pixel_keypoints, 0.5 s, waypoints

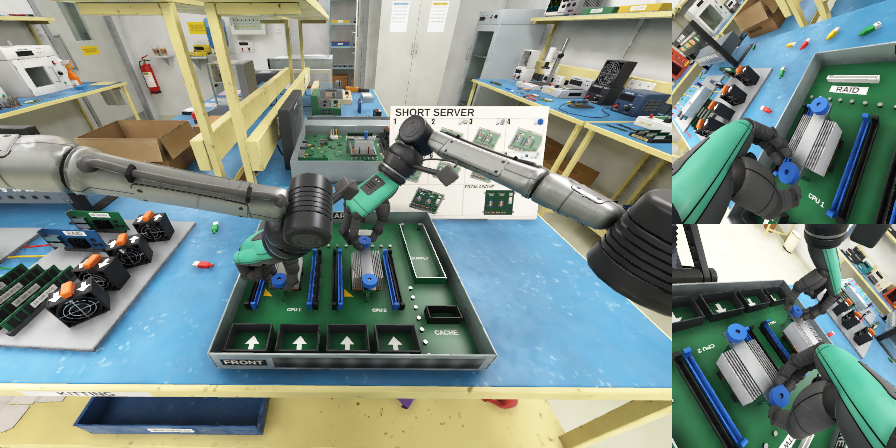R 60 32 526, 0 79 62, -91 26 -32, 23, tips 15 27 124, 24 65 125, 7 65 125, -10 40 66, -22 39 59. L -101 96 446, 1 79 61, 81 35 -47, 34, tips 15 -22 124, 24 -72 125, 6 -71 125, -10 -40 66, -22 -39 60. Base. Camera 431, 0 -79 -62

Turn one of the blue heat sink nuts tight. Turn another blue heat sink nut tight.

R532447500533521488522522512t505536485i497483494m499484493r500500497l501500497 L430500499448595487437565511t500500500i501500500m500500500r500500500l500500500
